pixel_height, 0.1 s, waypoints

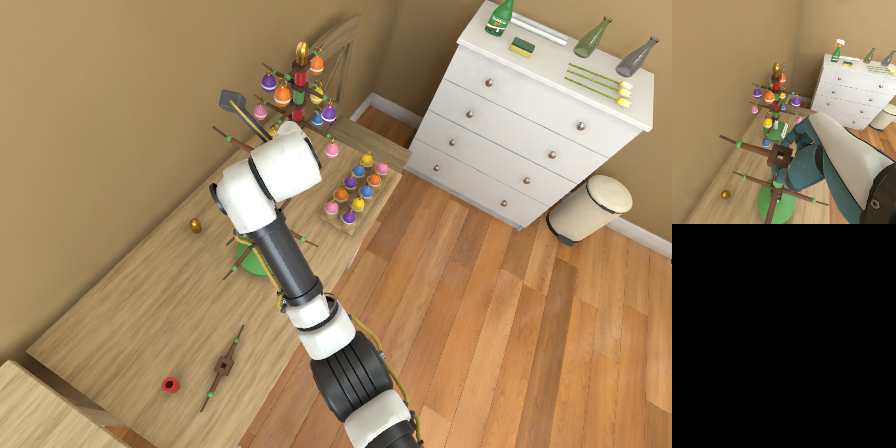R -49 503 445, -45 85 28, 51 -1 86, 17, tips 15 25 124, 15 69 125, 6 45 63, -10 42 56, -22 42 51. Base. Camera 904, 14 84 52, 99 -16 0

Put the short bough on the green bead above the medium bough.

R265162381501498502485t501511497i501489497m500499500r500499500l501499501 B500500500
